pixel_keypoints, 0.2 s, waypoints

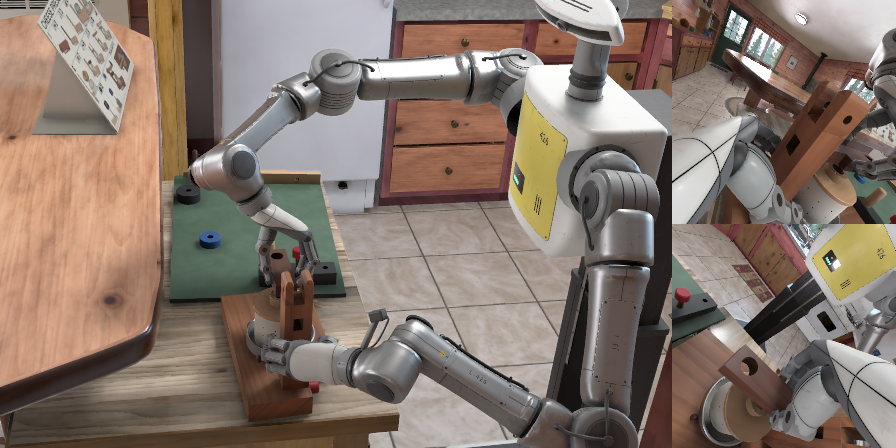R -95 96 1711, -8 96 27, 97 1 25, 34, tips 14 25 134, 25 75 135, 6 76 135, -11 76 131. L -66 204 1641, -23 -10 97, 97 -6 22, 72, tips 11 -7 134, 25 -95 135, 6 -95 135, -12 -96 131. Base. Camera 1163, 5 -85 -52

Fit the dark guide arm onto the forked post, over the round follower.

R452482499437577500458577497t502534488i498481494m500490496r500495499 L475697500486669500437676500t500500500i500500500m500500500r500499500 B500500500
